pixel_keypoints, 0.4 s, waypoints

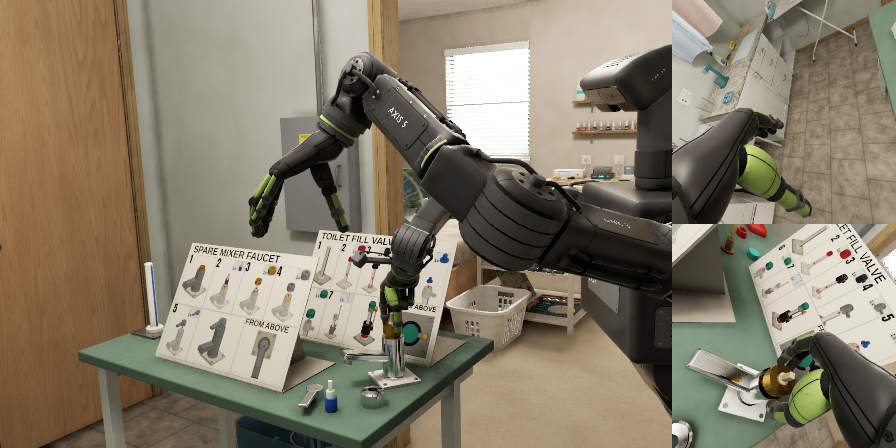R 124 217 1377, 5 99 15, -16 -14 98, 48, tips 15 16 124, 24 78 126, 6 78 125, -10 40 64, -22 39 58. L -49 3 916, 5 99 16, 99 -3 -11, 96, tips 15 12 123, 21 -106 124, 4 -106 125, -13 -107 122, -28 -104 102. Base. Camera 572, -5 -99 -16

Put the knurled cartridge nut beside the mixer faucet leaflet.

R554566499545654504565640496t500500500i500500500r500500502l500500502 L460376499505499499426503499 B500500500
